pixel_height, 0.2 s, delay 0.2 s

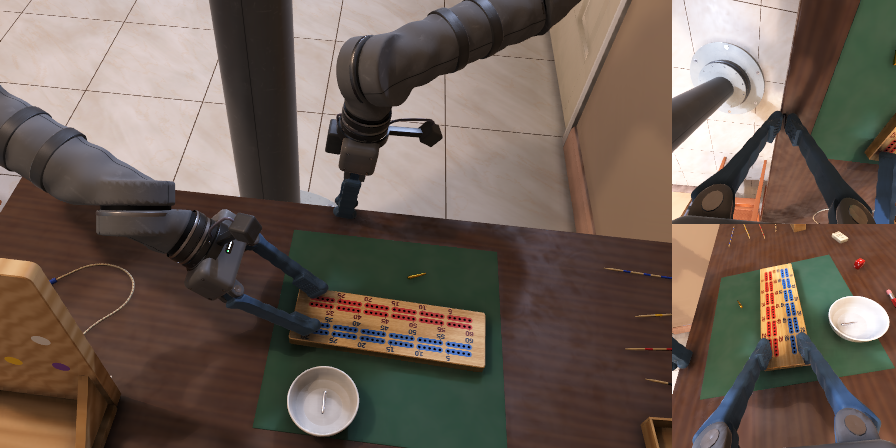R -21 680 404, 77 63 -12, -16 0 -99, 39. L 29 704 594, -11 99 -1, -12 -2 -99, 6. Camera 715, 2 78 62, 100 -2 0

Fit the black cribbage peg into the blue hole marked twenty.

R307308024500500501501 L345204013503485537502
